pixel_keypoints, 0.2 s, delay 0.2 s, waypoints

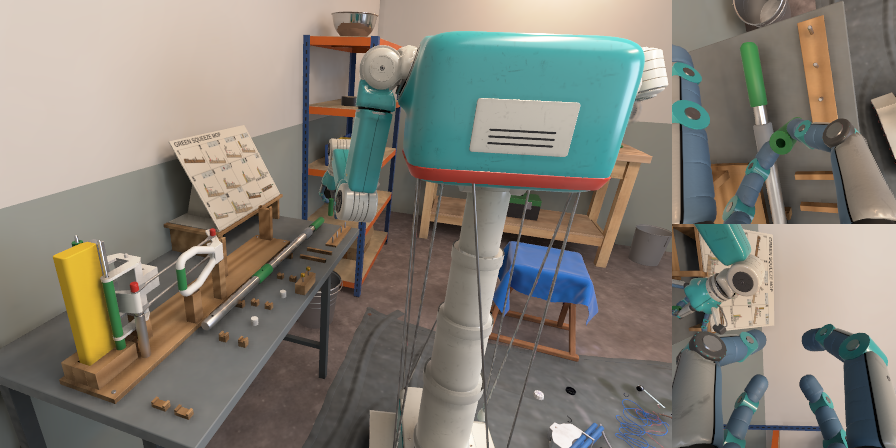R 278 -300 1181, -99 -6 11, 10 -91 39, 42, tips 0 -28 123, 28 0 123, 0 28 123, -28 0 123. L -16 -84 1357, -13 69 71, 97 -5 23, 13, tips 0 13 123, 85 0 117, 0 -14 123, -85 0 117. Base. Camera 584, 4 -93 -37

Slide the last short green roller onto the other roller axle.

R630354500589367498590338501t500500499i500500500m500501500r500500500 L480398462477441463472441464t500497498i504500497m500505498r499500499 B500500500
